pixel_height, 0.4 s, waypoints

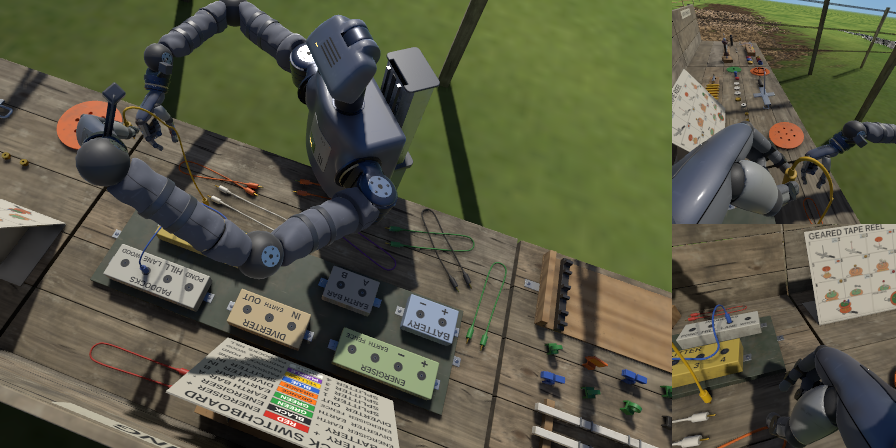R -393 965 692, 44 74 -51, -76 0 -65, 17, tips 15 25 124, 15 69 125, 6 44 74, -10 40 66, -21 38 59. L -360 682 517, 22 74 63, 94 0 -33, 3, tips 16 -34 124, 16 -59 126, 7 -45 63, -10 -43 56, -22 -42 50. Base. Camera 1081, 8 90 43, 100 -9 0

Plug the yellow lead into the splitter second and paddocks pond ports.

R196189058490500490500t500500500i500500500m500500500r500500500l501500500 L126127400500500500498t501488496i502511496m500500500r500501500l501500500 B500500500
